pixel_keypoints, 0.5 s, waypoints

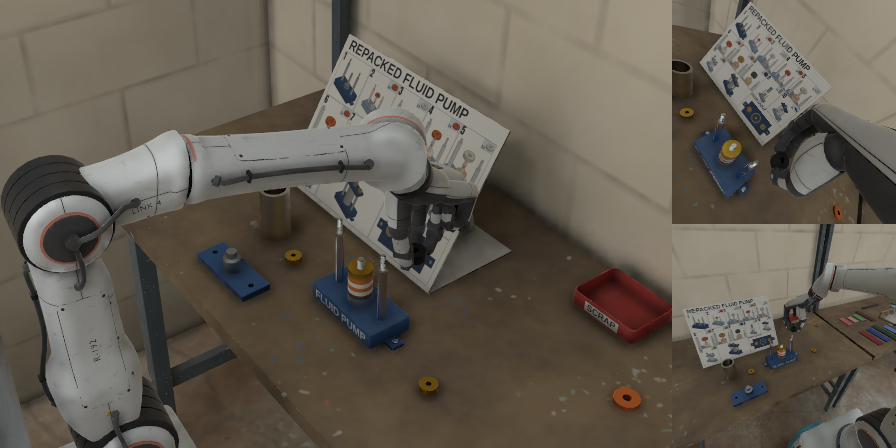R 117 36 1499, -1 80 61, 52 -51 68, 26, tips 21 41 176, 34 88 178, 9 89 177, -15 61 80, -31 60 72. Base. Camera 1104, 0 -80 -60

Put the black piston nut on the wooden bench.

R610539528599638531610622523t501515496i499493498m500493497r500500500l501499500 B500500500
